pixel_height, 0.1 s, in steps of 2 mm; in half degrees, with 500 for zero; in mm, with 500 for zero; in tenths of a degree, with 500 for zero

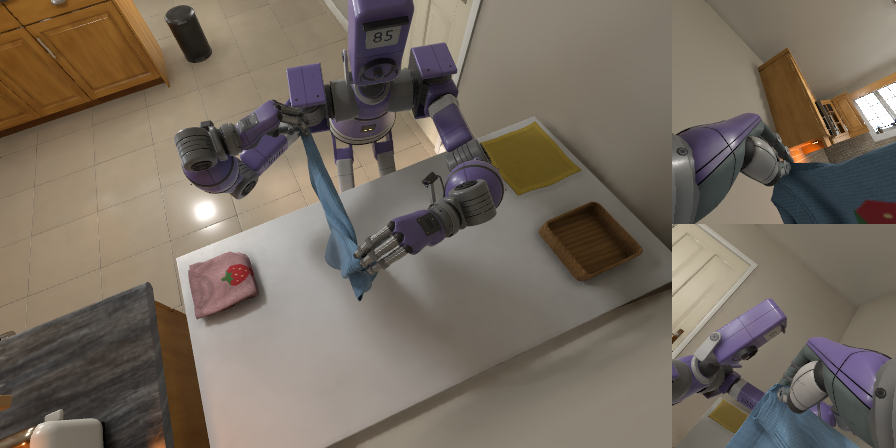R -131 537 534, 69 67 28, 62 -74 26, 0, tips 14 44 121, 16 58 125, 4 57 125, -12 52 122. L 1 538 221, -81 49 -33, 34 84 41, 0, tips 15 -47 121, 22 -54 125, 4 -53 124, -12 -50 122. Base. Camera 1833, -8 88 47, 100 9 0

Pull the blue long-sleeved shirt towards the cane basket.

R292120659502500496500t506528484i504478491m501490495r500501500 L357252659498499505500t505473485i497520490m501507497r500499500 B500500500
